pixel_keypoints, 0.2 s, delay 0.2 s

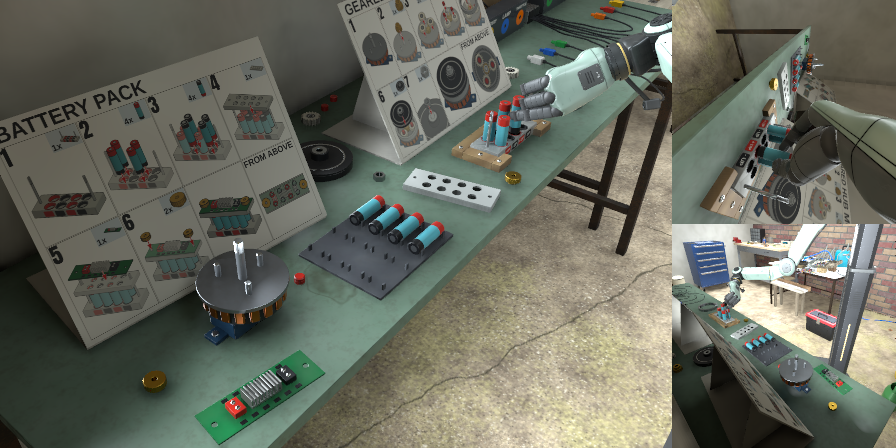R 347 -211 1237, -58 12 80, -70 43 -57, 5, tips 20 41 148, 21 75 150, 8 54 75, -14 52 67. Base. Camera 642, -1 -80 -60

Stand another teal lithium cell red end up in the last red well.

R738316509686340507681345509t501510497i502489497m500499501r500500500 B500500500
